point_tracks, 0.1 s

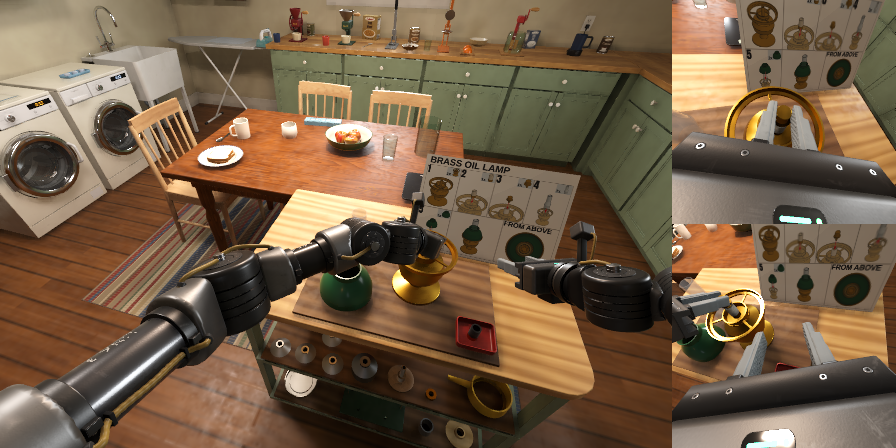R 374 81 634, -8 -10 99, 100 -7 7, 50. L 227 28 755, 53 -3 85, 78 41 -47, 20. Camera 724, 0 -76 -65
0: (563.4, 278.5, 0.515)
1: (499.9, 263.5, 0.632)
2: (532.2, 260.9, 0.637)
10: (411.9, 237.8, 0.653)
11: (434.9, 237.8, 0.746)
12: (419.9, 230.9, 0.765)

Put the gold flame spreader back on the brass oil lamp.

0: (563.4, 278.5, 0.515)
1: (499.8, 263.5, 0.632)
2: (532.1, 260.9, 0.637)
10: (411.6, 240.6, 0.657)
11: (433.2, 239.6, 0.751)
12: (420.8, 233.9, 0.767)
